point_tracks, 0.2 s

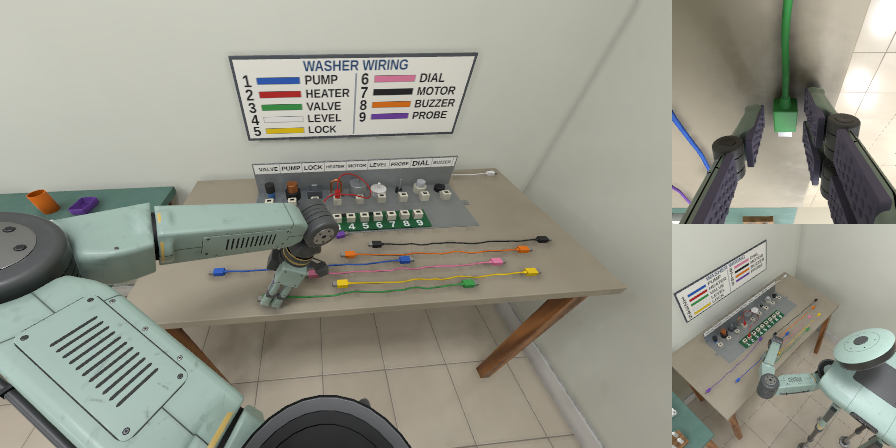R -152 166 604, -47 69 56, 9 66 -75, 29. Base. Head -5 42. Camera 552, 0 -74 -67
0: (290.3, 262.1, 0.537)
1: (273.1, 283.4, 0.623)
2: (271.1, 301.0, 0.586)
base: (0.000, 0.000, 0.000)
head: (-0.087, 0.732)

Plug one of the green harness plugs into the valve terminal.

0: (290.3, 262.1, 0.537)
1: (272.6, 288.4, 0.612)
2: (271.7, 295.6, 0.597)
head: (-0.089, 0.732)
